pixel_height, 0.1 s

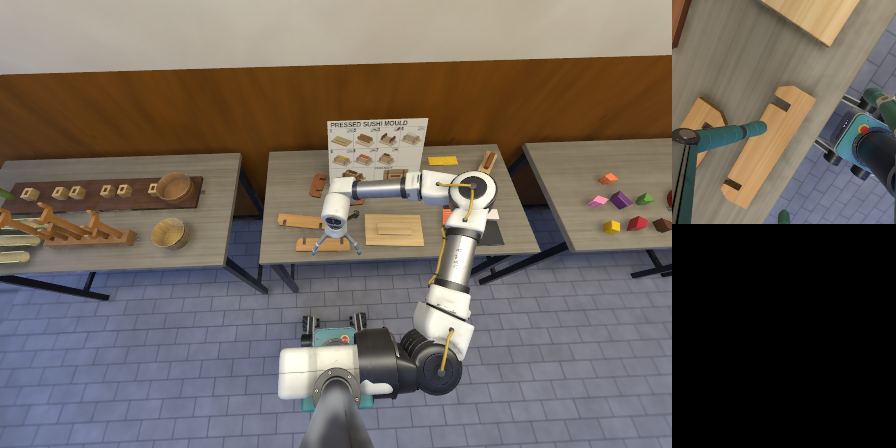R -2 946 372, 0 100 6, 1 6 -100, 145, tips 0 -29 200, 90 52 197, -90 52 197. Base. Camera 1021, 0 90 43, 100 0 0

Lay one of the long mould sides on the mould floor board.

R323240051501500501501t500500500i500500500m500500500 B500500500
